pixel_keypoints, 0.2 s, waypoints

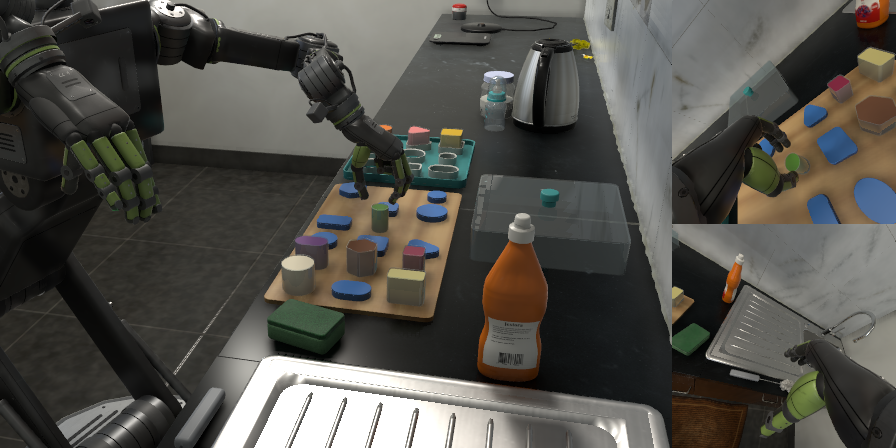R -242 -32 800, 1 90 43, 87 21 -46, 96, tips 15 -12 123, 21 106 124, 4 106 125, -13 107 122, -28 104 102. L 76 -53 1322, 1 90 44, -97 -10 22, 37, tips 15 -21 125, 23 -72 125, 7 -73 125, -10 -40 66, -22 -39 60. Base. Camera 602, -1 -90 -43

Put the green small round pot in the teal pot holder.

R256289500235439500314469500t500500500 L543369507524463506559467505t500500500i500500500m500500500r500500500l500500500 B500500500
